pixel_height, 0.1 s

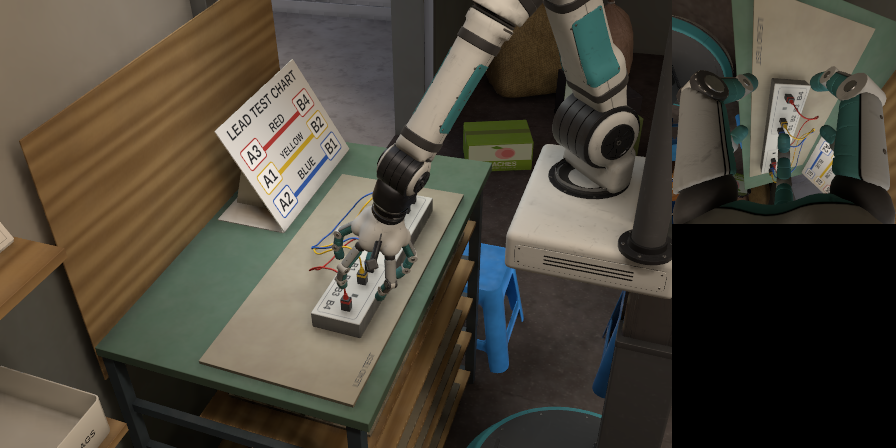R -10 904 1112, -28 95 17, -35 -26 90, 84, tips 0 -59 146, 56 -18 147, 35 48 147, -19 26 146, -56 -18 146. Base. Camera 1122, -4 58 81, 100 8 0

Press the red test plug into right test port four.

R367269217500500500507t500499500i501500500m500500500r493510501l500499500
